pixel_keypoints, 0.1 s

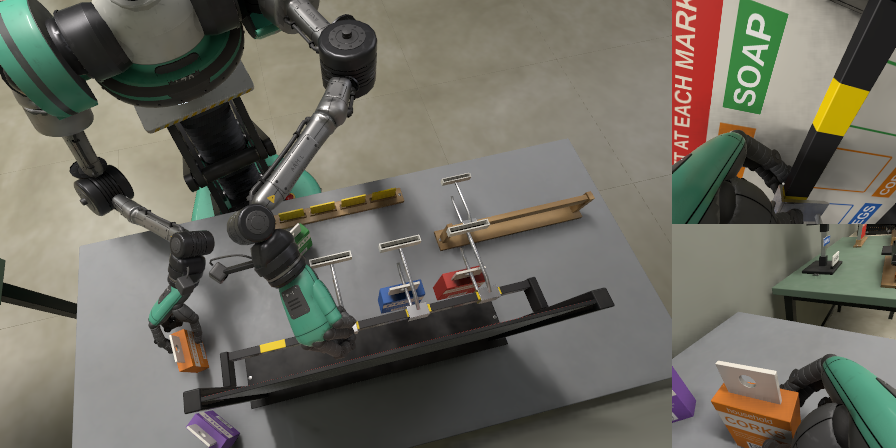R -314 248 787, 28 85 45, -92 37 -13, 26, tips 15 23 124, 24 64 125, 6 64 126, -10 40 66, -21 39 59. L 11 165 584, 62 37 69, -15 -81 56, 14, tips 15 -29 125, 25 -58 126, 6 -59 126, -10 -43 56, -22 -42 51. Base. Camera 1605, -3 -39 -92

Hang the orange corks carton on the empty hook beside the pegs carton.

R322610500356671499343679501t501515497i499496499m500493498r500500497l500500498 L452634501505647494507666507t504481494i497510496m500507497r500500500l500500500
